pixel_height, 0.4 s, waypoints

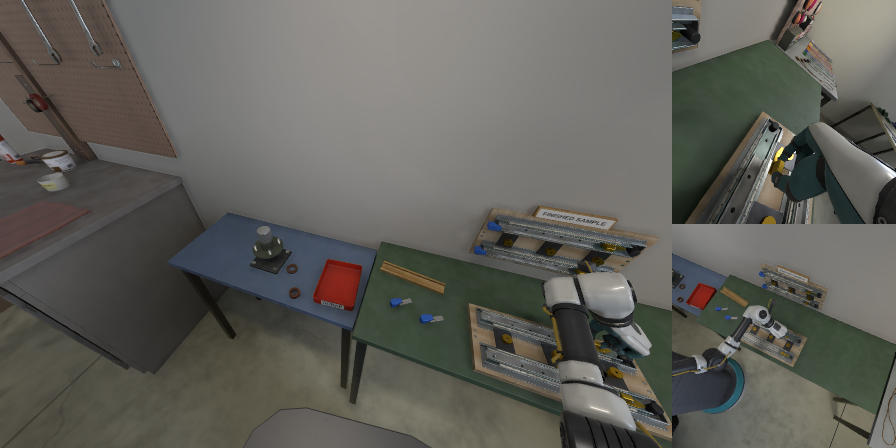R 665 607 247, 0 100 0, 93 0 -37, 5, tips 16 33 124, 17 62 125, 7 45 63, -10 42 56, -22 42 51. Base. Camera 698, 0 64 77, 100 1 0

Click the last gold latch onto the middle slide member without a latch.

R595342091500500500495t504528488i504471487m500500500r500500500l501499501 B500456509
